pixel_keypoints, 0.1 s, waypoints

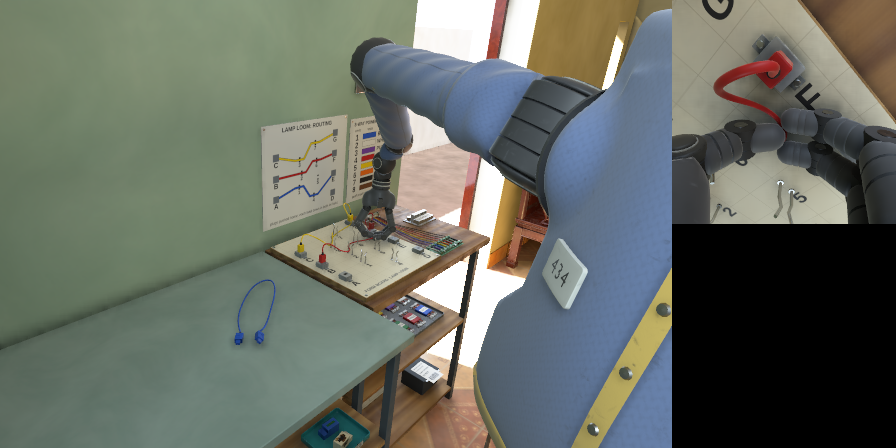R 130 48 1574, -10 94 32, 99 10 2, 0, tips 0 -11 159, 15 7 161, -15 5 160. Base. Camera 684, 5 -92 -40

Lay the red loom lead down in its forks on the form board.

R541470500535519500540520500t500505497i500497498m500499499 B500500500
